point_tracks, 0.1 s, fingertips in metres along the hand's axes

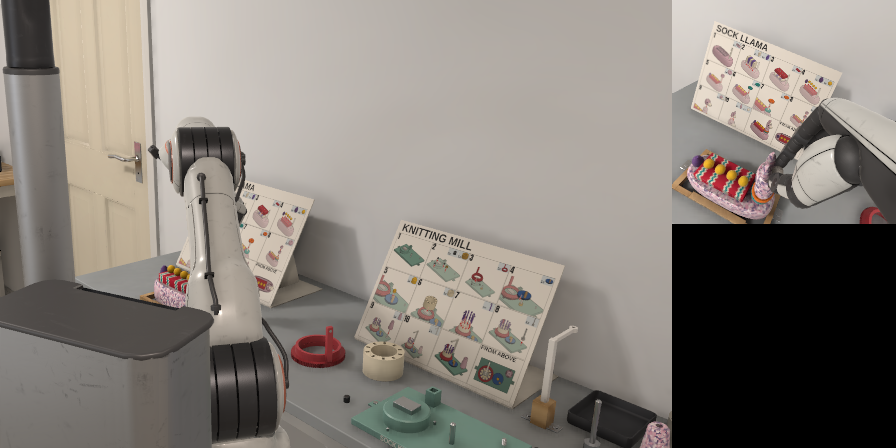R -311 35 1675, -28 84 47, 64 -20 74, 1, tips 22 50 177, 23 82 178, 9 62 94, -14 59 83, -31 58 76. Base. Camera 1552, 3 -96 -29
0: (214.1, 194.4, 1.619)
1: (200.5, 238.7, 1.667)
2: (207.5, 236.8, 1.683)
3 thumb: (0.022, 0.050, 0.177)
4 index: (0.023, 0.082, 0.178)
5 middle: (0.009, 0.062, 0.094)
6 ring: (-0.014, 0.059, 0.083)
7 little: (-0.031, 0.058, 0.076)
base: (0.000, 0.000, 0.000)

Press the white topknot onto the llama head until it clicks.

0: (213.1, 198.4, 1.624)
1: (199.8, 242.4, 1.672)
2: (206.3, 240.6, 1.687)
3 thumb: (0.023, 0.064, 0.173)
4 index: (0.025, 0.068, 0.173)
5 middle: (0.009, 0.063, 0.091)
6 ring: (-0.015, 0.060, 0.080)
7 little: (-0.031, 0.059, 0.073)
